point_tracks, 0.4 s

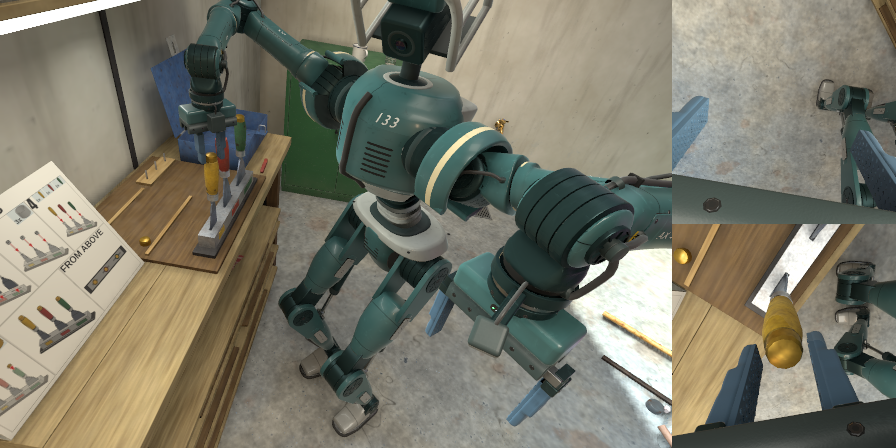R -289 -159 871, -14 78 62, 74 -34 59, 36. L 154 158 418, -13 78 61, -55 -57 61, 110. Base. Camera 1481, 13 -78 -61
0: (206.7, 104.1, 0.797)
1: (199.1, 157.1, 0.855)
2: (221.5, 151.6, 0.888)
10: (520.2, 292.6, 0.345)
11: (432.0, 321.5, 0.458)
12: (522.9, 416.0, 0.379)
base: (0.000, 0.000, 0.000)

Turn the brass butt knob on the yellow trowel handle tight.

0: (207.0, 104.0, 0.798)
1: (208.1, 160.2, 0.850)
2: (212.9, 148.7, 0.893)
10: (520.1, 292.5, 0.345)
11: (432.0, 321.4, 0.458)
12: (522.8, 415.9, 0.379)
